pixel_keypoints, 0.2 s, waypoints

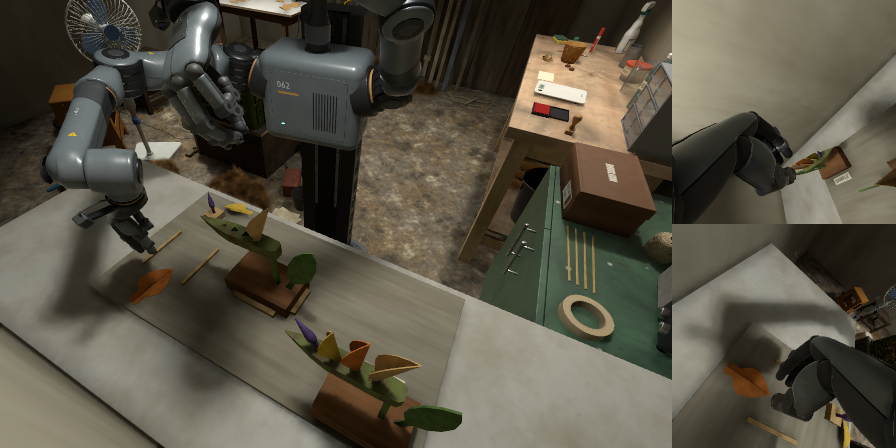R -418 49 729, 25 77 59, -81 -18 57, 20, tips 16 29 124, 25 65 125, 6 65 125, -13 41 67. L -136 -122 434, 49 69 53, 25 -69 68, 13, tips 16 -32 123, 25 -62 125, 6 -61 124, -13 -40 67. Base. Camera 691, 4 -70 -71

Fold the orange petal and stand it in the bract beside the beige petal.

R269485513305550521296545511t500500500i500500500m500500500r500500500 L326224500403349504389370497t500500500i500500500m500500500r500500500
